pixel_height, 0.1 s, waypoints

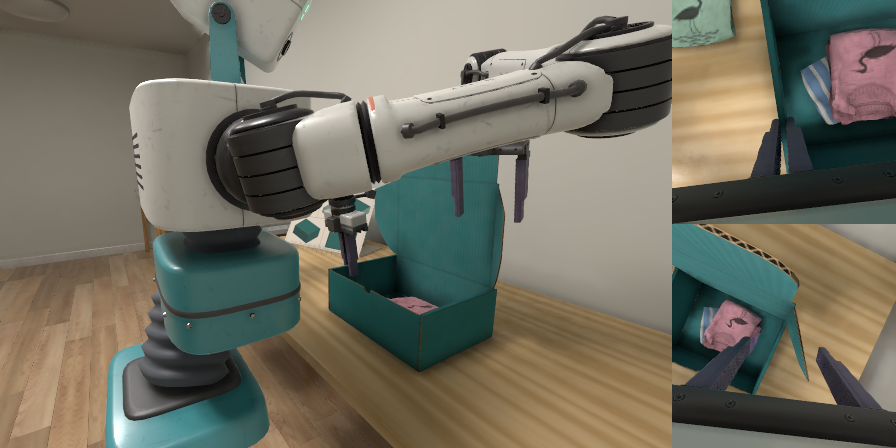R 299 112 667, 16 97 17, 76 -1 -65, 101. L 41 305 879, 13 99 9, 55 0 -83, 9. Base. Camera 405, 0 20 98, 100 0 0

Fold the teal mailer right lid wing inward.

R490211293499486499496 L351269100500499501498 B500500500
